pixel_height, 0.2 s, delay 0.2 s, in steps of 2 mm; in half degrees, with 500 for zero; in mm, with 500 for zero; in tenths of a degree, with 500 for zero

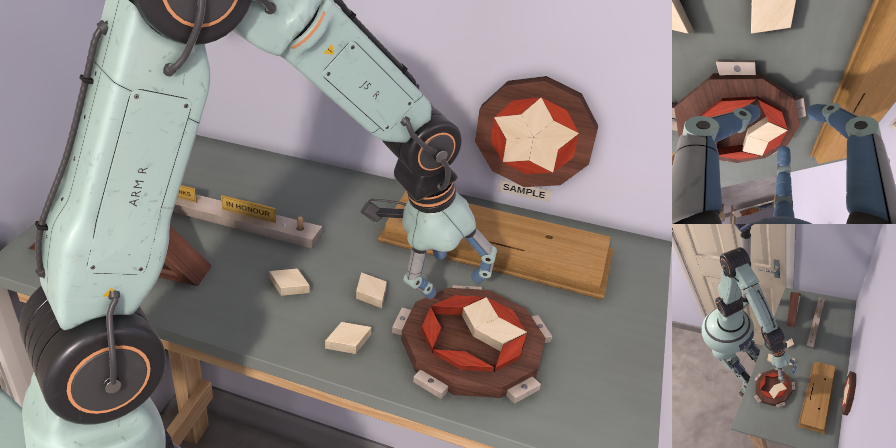R 164 662 789, 25 95 17, 72 -30 63, 63, tips 0 -39 147, 34 20 147, -34 19 147. Base. Camera 1621, 1 59 80, 100 -1 0

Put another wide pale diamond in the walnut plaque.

R400258479495483505501t500500500i500500500m500500500 B500500500
